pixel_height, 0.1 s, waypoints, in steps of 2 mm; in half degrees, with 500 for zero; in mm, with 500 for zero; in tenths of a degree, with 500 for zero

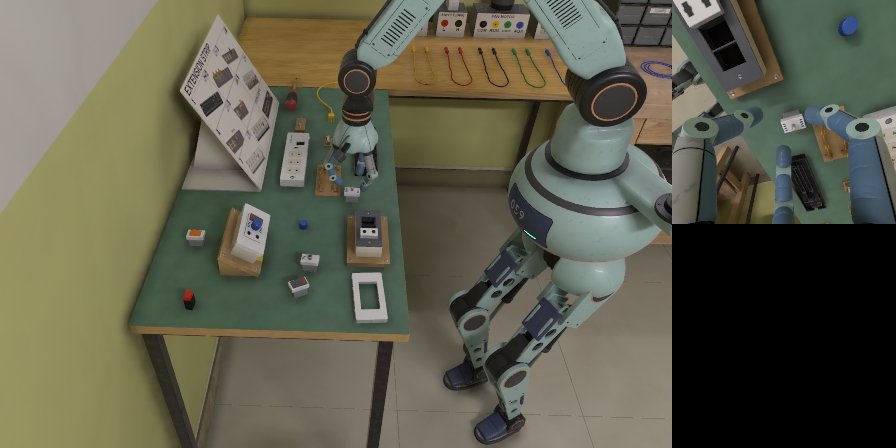R 52 736 982, 1 100 0, -61 1 79, 50, tips 0 -33 147, 28 17 147, -29 16 147. Base. Camera 1628, 1 66 75, 100 -2 0

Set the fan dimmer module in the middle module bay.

R352171443500470500499t500500500i500499500m500500500 B500500500
